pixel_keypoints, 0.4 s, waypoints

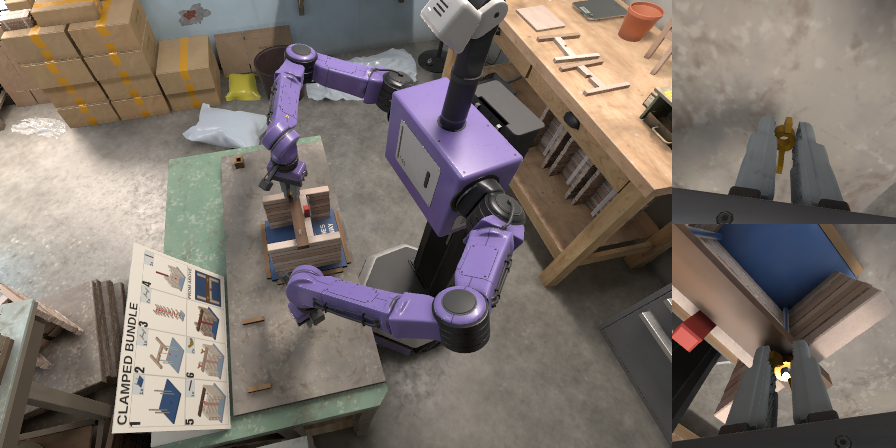R -127 -87 1071, 3 55 83, -94 -26 21, 17. L -63 255 1000, 2 56 83, 83 -47 30, 17. Base. Camera 1042, -2 -56 -83

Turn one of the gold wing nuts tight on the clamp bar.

R447409503454458499452446506 L472615500478637497473644502 B500500500
